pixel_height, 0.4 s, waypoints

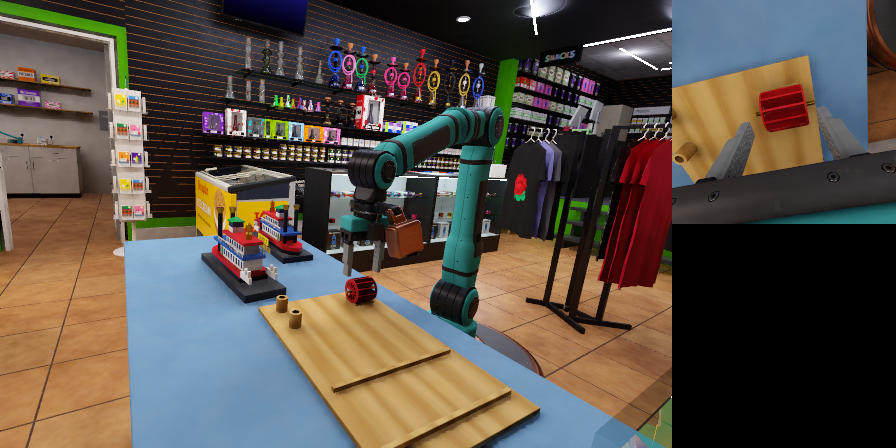R 79 255 735, 0 100 0, 86 0 51, 70. Camera 344, 2 21 98, 100 -7 0

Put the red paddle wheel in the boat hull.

R361278063500498499500
